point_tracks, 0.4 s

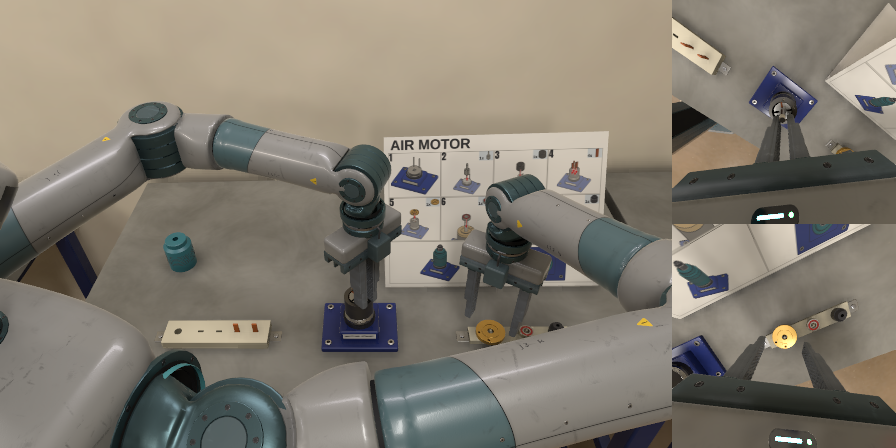R 275 166 928, 6 76 65, 82 33 -46, 70. L 52 127 923, 6 76 65, 74 -47 49, 13. Base. Camera 1654, -6 -76 -65
0: (501.2, 269.0, 0.851)
1: (467.3, 306.7, 0.949)
2: (516.1, 327.8, 0.908)
10: (362.9, 245.3, 0.845)
11: (371.1, 290.4, 0.931)
12: (357.8, 300.6, 0.915)
base: (0.000, 0.000, 0.000)

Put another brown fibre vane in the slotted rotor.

0: (501.1, 268.9, 0.851)
1: (467.3, 306.6, 0.949)
2: (516.1, 327.8, 0.908)
10: (362.3, 230.7, 0.825)
11: (370.8, 278.1, 0.911)
12: (357.2, 288.3, 0.895)
